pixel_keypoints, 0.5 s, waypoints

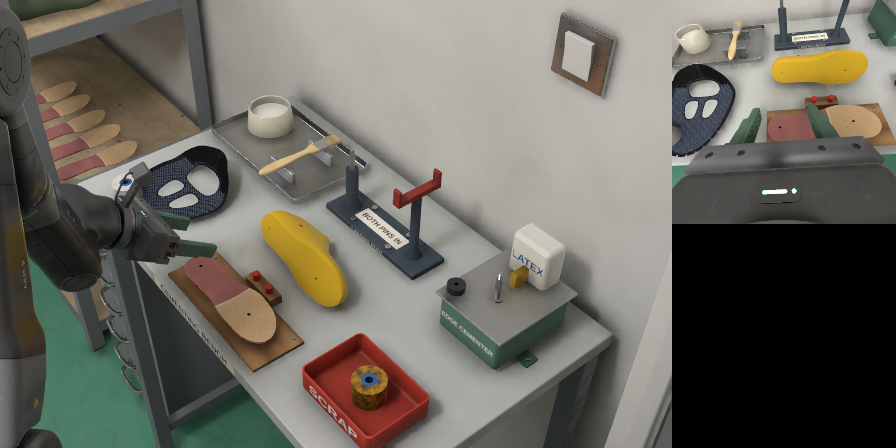R -215 19 1283, 64 12 76, 61 52 -60, 67. Base. Camera 953, -1 -75 -66

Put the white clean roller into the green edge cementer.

R238453550277441551315474560
